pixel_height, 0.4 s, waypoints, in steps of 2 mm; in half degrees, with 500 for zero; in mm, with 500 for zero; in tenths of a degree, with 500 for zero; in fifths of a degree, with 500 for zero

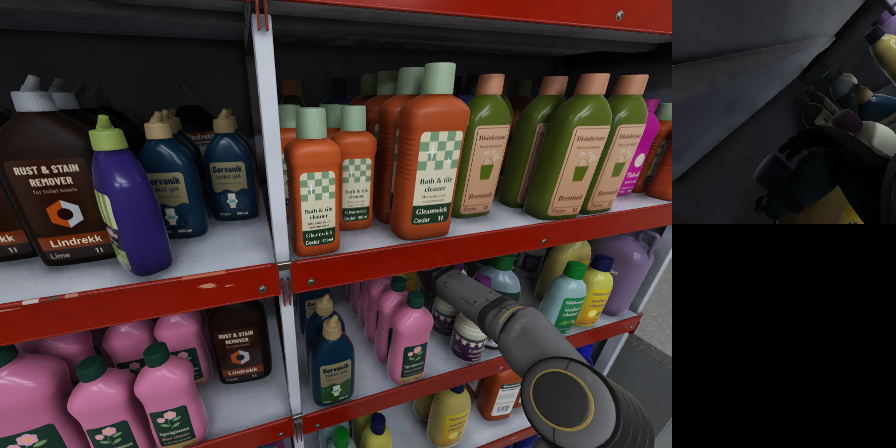R 211 319 716, -46 -5 88, 88 4 47, 57, tips 13 4 105, 20 74 106, 6 74 106. Base. Head -7 24. Camera 1593, 0 41 91, 100 0 0

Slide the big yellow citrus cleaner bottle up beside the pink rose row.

R410222637502500502499t500500500i500500500m500500500 B500500500 E501500
